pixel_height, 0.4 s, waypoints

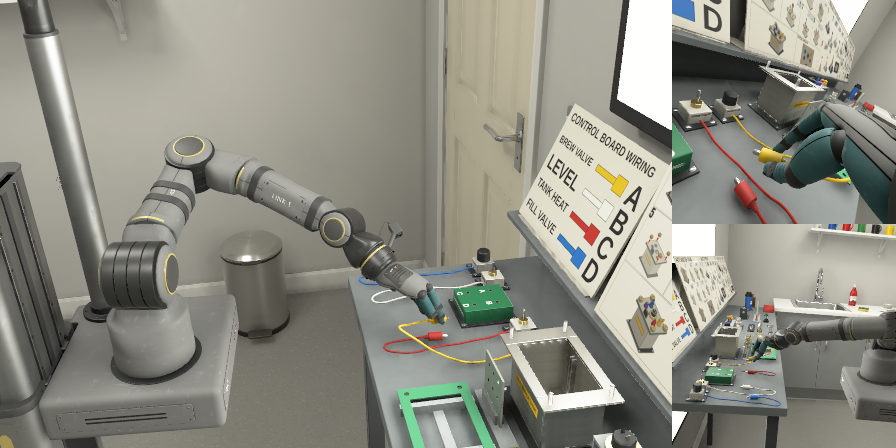R 128 658 956, 48 88 -3, 45 -28 -85, 5, tips 13 26 105, 14 49 106, 5 37 55. Base. Camera 718, -3 45 89, 100 6 0

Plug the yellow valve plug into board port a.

R445295076450452513495t501505499i501495499m500500500 B500500500
